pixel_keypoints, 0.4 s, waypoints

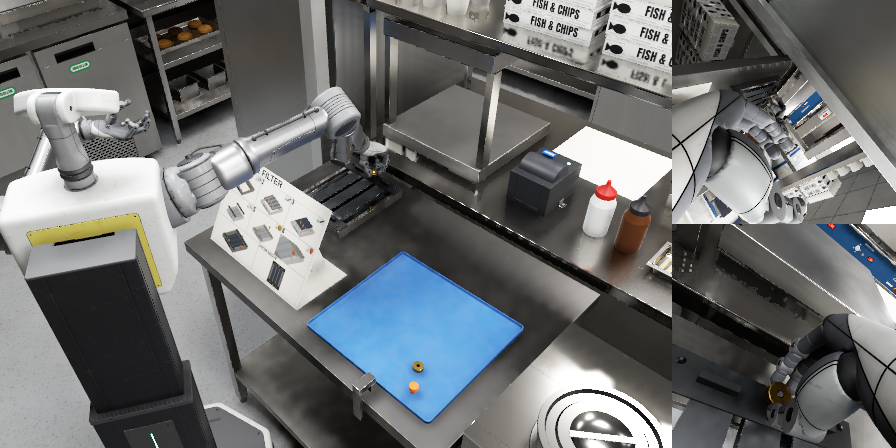R 128 -176 2037, 5 76 65, 83 -39 40, 18, tips 16 34 133, 26 69 135, 7 67 134, -11 44 65. L -615 -354 1853, 74 -57 -34, -65 -49 -59, 50, tips 13 -17 134, 26 -84 135, 7 -84 135, -11 -44 71. Base. Camera 2113, -5 -76 -65

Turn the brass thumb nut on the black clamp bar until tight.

R536376501534423502540420499t503529487i497483494m500487495r500502496 L278364500t500500500i500499500m500499500r500500500 B500500500
